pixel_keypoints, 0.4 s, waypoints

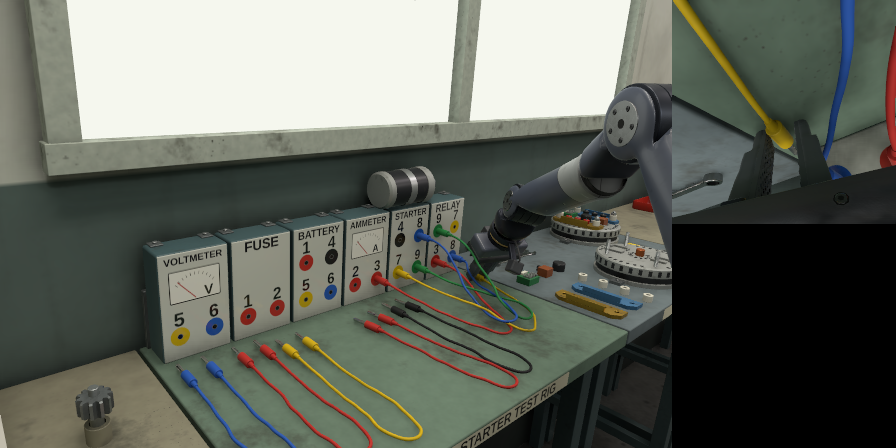R 313 109 1113, -21 65 73, -94 7 -33, 21. Base. Camera 423, 3 -96 -28

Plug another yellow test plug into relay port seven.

R664521500643572497636574503 B500500500
